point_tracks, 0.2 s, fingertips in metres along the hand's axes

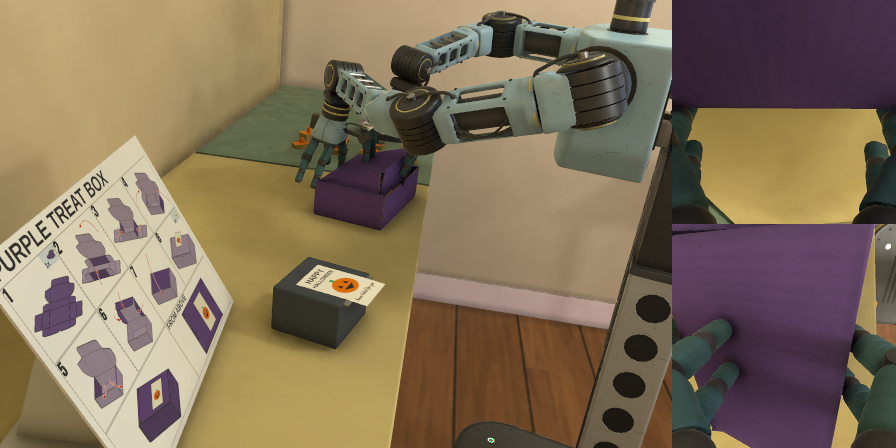R 116 -139 1480, -19 88 44, 89 35 -30, 71, tips 19 -45 131, 19 42 131, -19 43 131, -19 -45 131. L -33 -116 1483, -23 86 45, -41 34 -85, 112, tips 19 73 127, 19 -69 129, -19 -73 127, -19 73 127. Base. Camera 1406, 8 -91 -40
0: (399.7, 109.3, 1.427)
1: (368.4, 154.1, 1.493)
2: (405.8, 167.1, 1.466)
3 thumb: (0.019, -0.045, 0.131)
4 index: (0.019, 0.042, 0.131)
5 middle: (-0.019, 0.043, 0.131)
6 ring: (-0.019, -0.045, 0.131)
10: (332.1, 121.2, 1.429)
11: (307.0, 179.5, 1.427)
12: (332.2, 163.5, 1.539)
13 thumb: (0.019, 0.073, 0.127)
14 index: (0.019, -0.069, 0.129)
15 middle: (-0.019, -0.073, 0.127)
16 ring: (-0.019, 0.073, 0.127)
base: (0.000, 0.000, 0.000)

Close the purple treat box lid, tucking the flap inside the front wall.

0: (398.6, 110.9, 1.430)
1: (371.2, 157.4, 1.493)
2: (403.9, 167.6, 1.469)
3 thumb: (0.019, -0.045, 0.132)
4 index: (0.019, 0.041, 0.131)
5 middle: (-0.019, 0.044, 0.132)
6 ring: (-0.019, -0.041, 0.132)
10: (332.8, 121.4, 1.430)
11: (307.6, 179.5, 1.428)
12: (332.9, 163.9, 1.539)
14 index: (0.019, -0.073, 0.127)
16 ring: (-0.019, 0.073, 0.128)
